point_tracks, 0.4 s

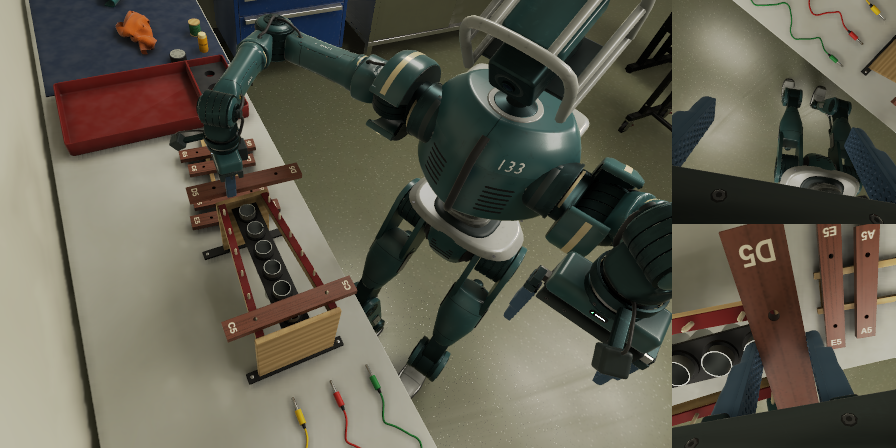R -236 -88 1007, -10 58 81, -39 -77 51, 37. L 269 142 560, -10 59 80, -76 -57 33, 110. Base. Camera 1029, 10 -59 -80
0: (222.0, 143.3, 0.911)
1: (230.8, 192.5, 0.993)
2: (223.8, 173.5, 1.022)
10: (613.7, 293.3, 0.464)
11: (509.2, 306.1, 0.582)
12: (606.9, 375.6, 0.539)
base: (0.000, 0.000, 0.000)

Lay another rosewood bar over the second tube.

0: (236.3, 176.8, 0.831)
1: (244.2, 225.7, 0.916)
2: (237.1, 207.5, 0.940)
10: (613.9, 293.6, 0.464)
11: (509.3, 306.2, 0.581)
12: (606.9, 375.7, 0.539)
